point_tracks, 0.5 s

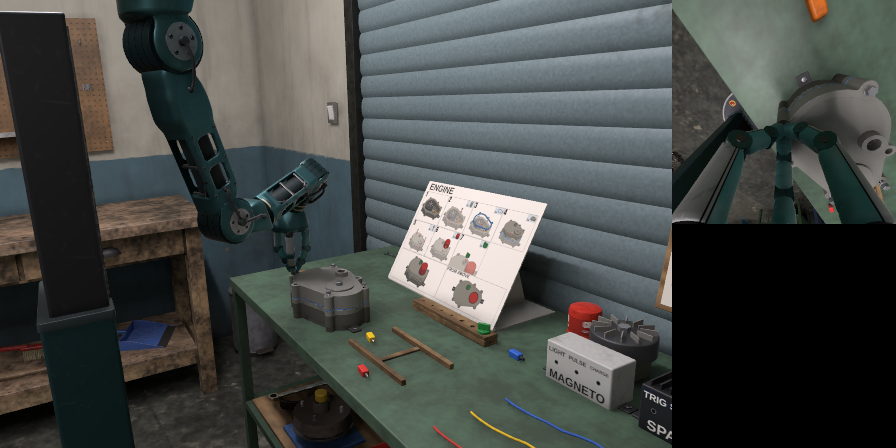R -107 105 1343, 5 97 24, 87 8 -49, 0, tips 0 -7 153, 6 3 153, -5 3 151. Base. Camera 520, -5 -97 -24
0: (288.9, 218.4, 1.315)
1: (288.8, 264.7, 1.348)
2: (295.4, 265.6, 1.338)
3: (0.000, -0.007, 0.153)
4: (0.006, 0.003, 0.153)
5: (-0.005, 0.003, 0.151)
base: (0.000, 0.000, 0.000)

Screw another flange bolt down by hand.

0: (288.9, 222.1, 1.316)
1: (291.4, 265.8, 1.368)
2: (292.7, 271.8, 1.319)
3: (0.000, 0.017, 0.136)
4: (-0.024, -0.015, 0.126)
5: (0.022, -0.013, 0.128)
